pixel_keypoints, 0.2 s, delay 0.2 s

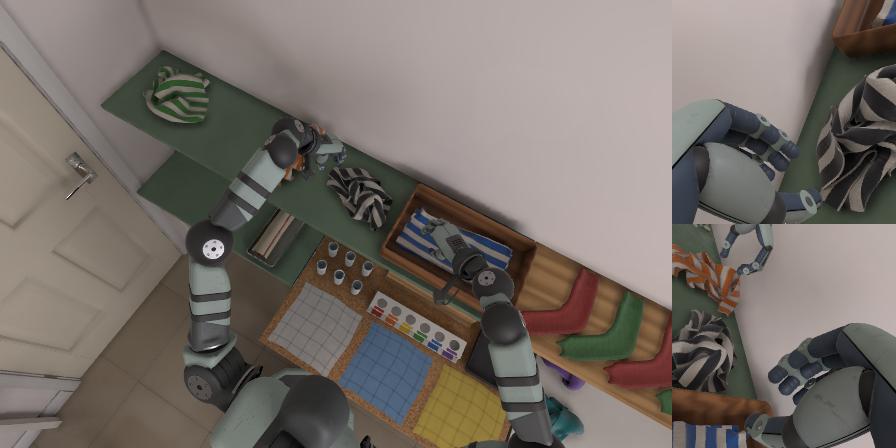R 210 40 863, -18 9 98, -30 -95 3, 27, tips 12 20 105, 17 59 105, 4 59 105, -11 59 102. L -14 -154 989, -2 40 92, -86 46 -21, 27, tips 13 -20 104, 17 -59 105, 3 -59 105, -11 -59 102. Base. Camera 1431, 6 -42 -91

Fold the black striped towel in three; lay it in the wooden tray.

R617521500594538500588512500t500499500i500500500m500500500r500500500 L496369500489415501501406499t500500500i500500500m500499500r500500500 B500506501
